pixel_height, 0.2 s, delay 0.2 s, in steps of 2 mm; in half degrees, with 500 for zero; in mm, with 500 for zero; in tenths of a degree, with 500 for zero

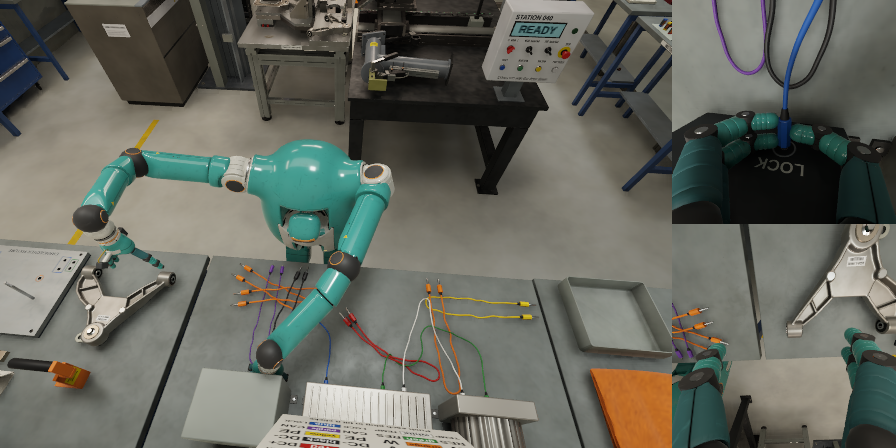R -628 889 508, 0 100 1, -100 0 8, 126, tips 0 -75 146, 12 74 147, -12 74 147. L -220 1106 221, -20 98 -5, 97 19 -13, 9, tips 0 14 129, 12 -13 130, -12 -12 130. Base. Camera 1972, 0 80 60, 100 0 0

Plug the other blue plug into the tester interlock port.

R135263542t500500500i500500500m500500500 L267375433497495500508t500504499i500496499m500495499 B500500500
